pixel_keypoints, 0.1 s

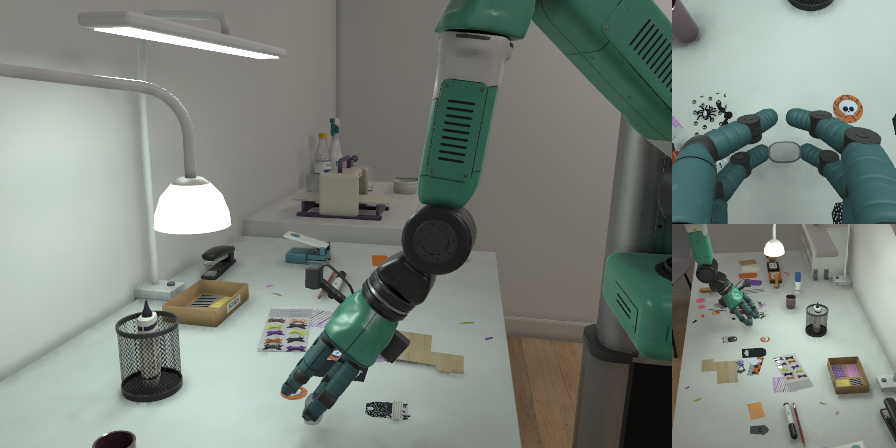R -37 200 668, -59 75 31, 24 -20 95, 6, tips 18 -12 145, 18 10 144, -18 21 147, -18 -21 147. Camera 1138, 0 -97 -22

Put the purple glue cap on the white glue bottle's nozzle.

R513592510450705504455695498t500500500i500499499m500490497r500510497
